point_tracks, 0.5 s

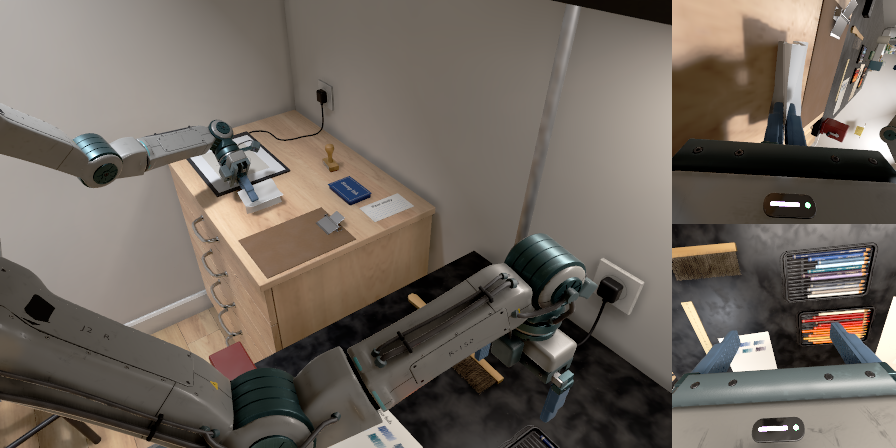R 252 221 695, 5 80 60, 53 49 -69, 110. L -226 -71 1335, 50 84 -18, 30 -37 -88, 2. Camera 769, -5 -80 -60
0: (528.2, 321.7, 0.623)
1: (478.8, 348.5, 0.740)
2: (550.8, 413.7, 0.650)
10: (231.5, 160.8, 1.357)
11: (252.7, 195.4, 1.325)
12: (251.5, 198.7, 1.345)

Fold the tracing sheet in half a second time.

0: (528.3, 322.0, 0.623)
1: (478.9, 348.7, 0.740)
2: (550.9, 414.0, 0.650)
10: (228.4, 158.0, 1.369)
11: (249.3, 193.6, 1.343)
12: (246.6, 197.8, 1.376)
